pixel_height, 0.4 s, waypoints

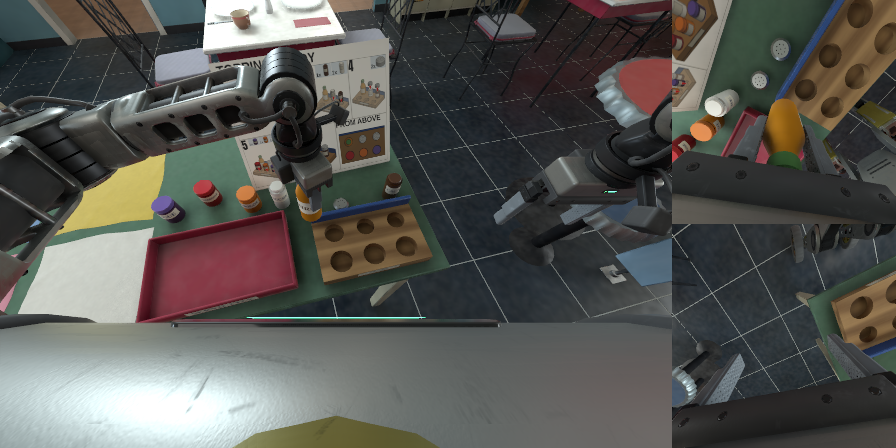R 350 339 195, 0 100 0, -100 0 0, 110. L -54 362 258, 0 100 0, 53 0 -85, 46. Base. Head 0 62. Camera 530, 0 88 47, 100 0 0

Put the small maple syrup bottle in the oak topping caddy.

R536216191 L332210134500486500494 B500500500
